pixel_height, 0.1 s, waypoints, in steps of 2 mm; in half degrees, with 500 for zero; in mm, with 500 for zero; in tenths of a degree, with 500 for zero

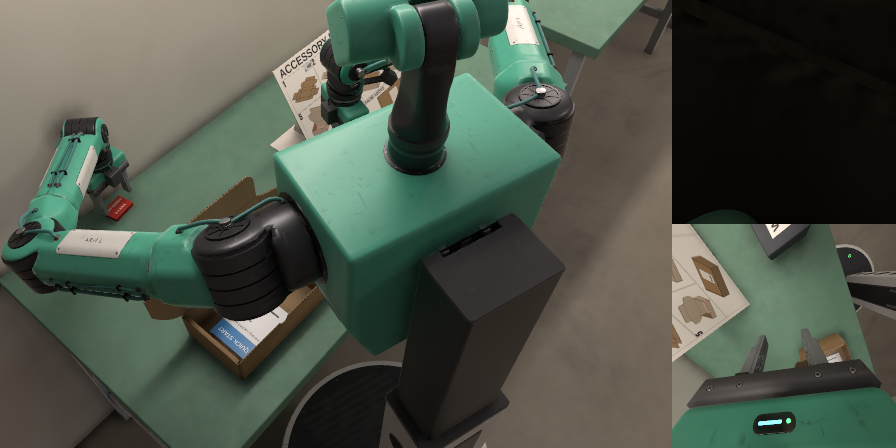R 13 914 897, 0 100 1, 49 1 -87, 50. L -525 1122 915, 1 100 0, 50 0 87, 70. Base. Camera 2017, 0 80 60, 100 0 0

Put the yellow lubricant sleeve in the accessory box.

R343140551500500500499 L116206433500498500510 B500500500
